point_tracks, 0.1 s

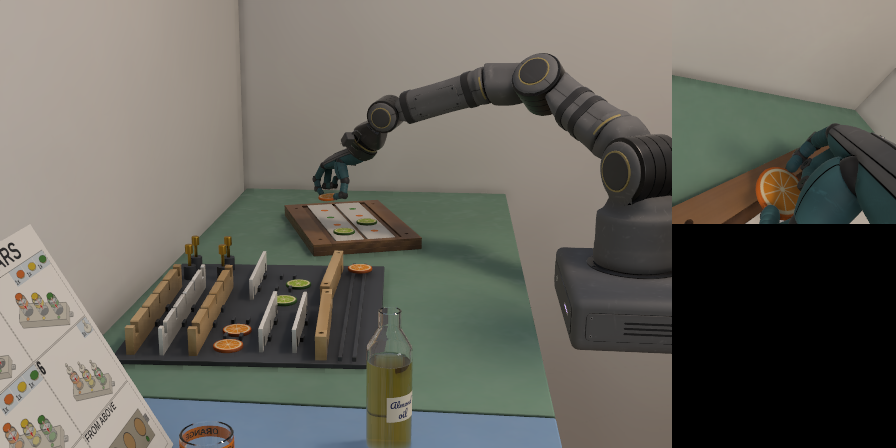R -17 -51 1912, -20 98 8, -63 -19 75, 23, tips 14 14 91, 14 63 91, 5 37 56. Base. Camera 1370, -1 -97 -25
0: (339.0, 139.5, 1.903)
1: (333.5, 199.7, 1.895)
2: (320.2, 196.0, 1.928)
3: (0.014, 0.014, 0.091)
4: (0.014, 0.063, 0.091)
5: (0.005, 0.037, 0.056)
base: (0.000, 0.000, 0.000)

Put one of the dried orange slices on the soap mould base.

0: (347.1, 148.5, 1.958)
1: (339.3, 206.3, 1.956)
2: (330.5, 203.8, 1.978)
3: (0.014, 0.018, 0.090)
4: (0.014, 0.060, 0.090)
5: (0.005, 0.037, 0.057)
